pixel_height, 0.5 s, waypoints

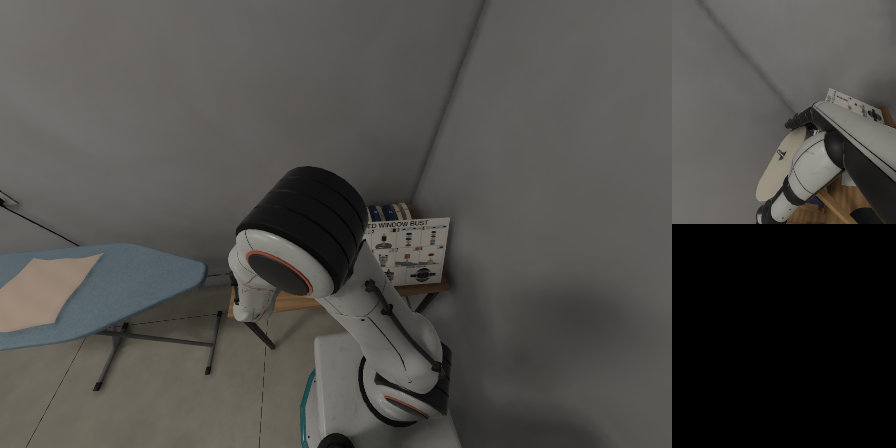R -115 551 483, -18 18 97, 98 -10 20, 136, tips 20 -20 171, 31 153 175, 6 148 178, -21 177 161, -49 161 136. Base. Camera 920, 0 76 64, 100 0 0

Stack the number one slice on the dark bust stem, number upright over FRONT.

R301223345499500500498t500509502i501505497m500492500r500500500l499503497 B500501500
